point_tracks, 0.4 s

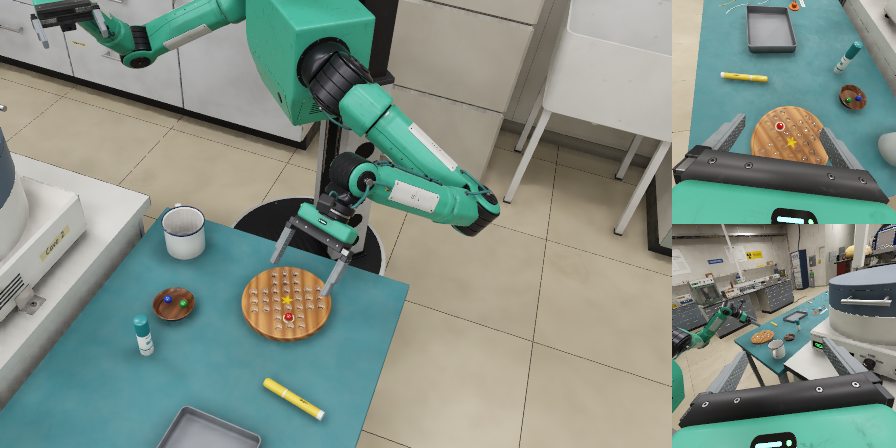R -553 -398 1298, 46 75 -47, -88 30 -38, 110. L -65 92 1144, -47 88 10, -80 -47 38, 110. Camera 1001, 9 -70 -71
0: (59.7, 1.8, 1.355)
1: (105.1, 29.2, 1.322)
2: (41.5, 40.7, 1.274)
10: (330.4, 215.8, 1.132)
11: (273.7, 255.3, 1.168)
12: (327.9, 290.1, 1.119)

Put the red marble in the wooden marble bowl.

0: (59.8, 1.9, 1.355)
1: (105.2, 29.2, 1.322)
2: (41.5, 40.7, 1.274)
10: (324.6, 235.2, 1.148)
11: (279.2, 280.4, 1.174)
12: (310.9, 301.3, 1.145)
